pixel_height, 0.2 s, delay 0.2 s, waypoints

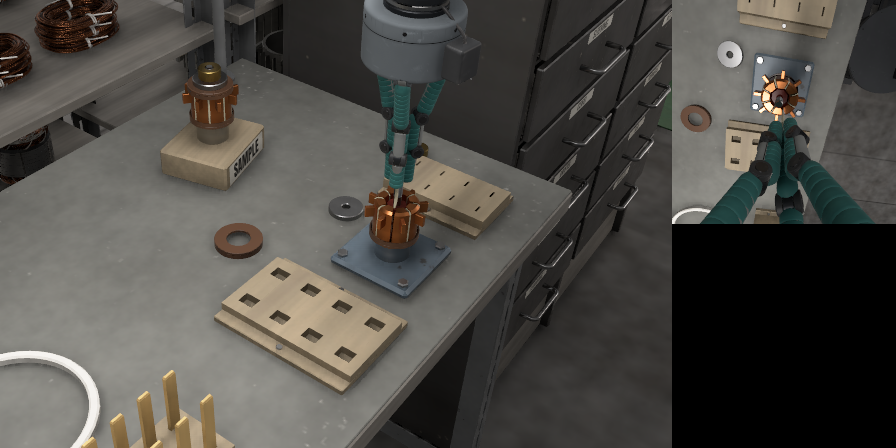R 92 542 775, 0 100 1, 96 0 28, 3. Camera 689, 3 62 78, 100 -4 0

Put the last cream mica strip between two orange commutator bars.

R397175142500500500497
